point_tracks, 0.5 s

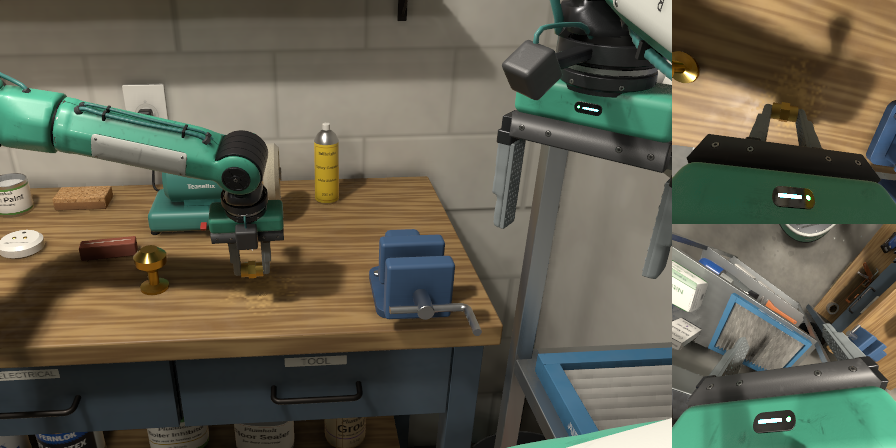R 188 7 497, 0 89 46, -75 -30 58, 110. L -138 69 1039, -1 75 66, 100 -5 7, 36. Camera 597, 0 -89 -46
0: (604.2, 81.0, 0.442)
1: (661.8, 260.1, 0.459)
2: (499.6, 208.6, 0.535)
10: (244.9, 208.7, 0.960)
11: (267.8, 263.8, 1.041)
12: (233.7, 265.6, 1.037)

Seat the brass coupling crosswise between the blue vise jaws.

0: (604.2, 80.9, 0.441)
1: (661.9, 260.2, 0.458)
2: (499.6, 208.6, 0.534)
10: (280.3, 153.9, 0.902)
11: (301.3, 216.7, 0.982)
12: (271.0, 218.9, 0.979)
